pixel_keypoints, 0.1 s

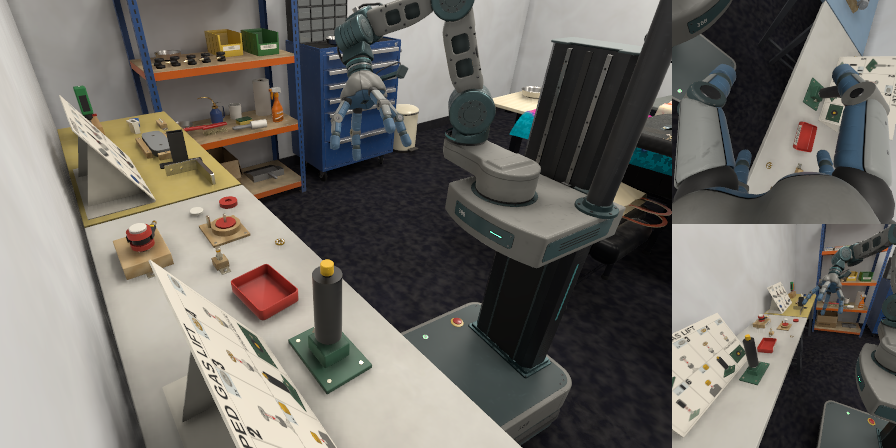R 81 -188 918, 15 98 -12, -93 10 -35, 160, tips 0 -89 158, 90 0 158, 0 90 158, -90 0 158. Base. Camera 1403, 0 -84 -54

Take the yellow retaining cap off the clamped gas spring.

R524303456566379457498388480t500511499i489500499m500489499r511500499 B500500500
